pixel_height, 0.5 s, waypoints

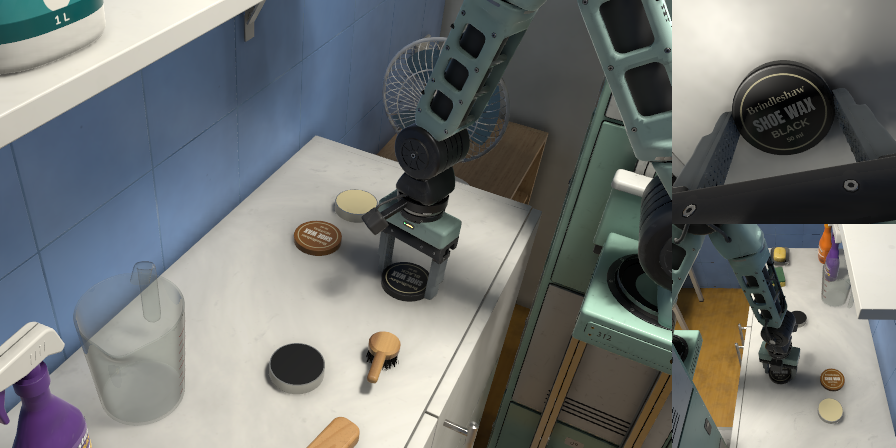R 150 709 791, -2 100 -3, -76 0 65, 75. Camera 725, 4 61 79, 100 -6 0

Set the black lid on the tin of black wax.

R386266072494500505485
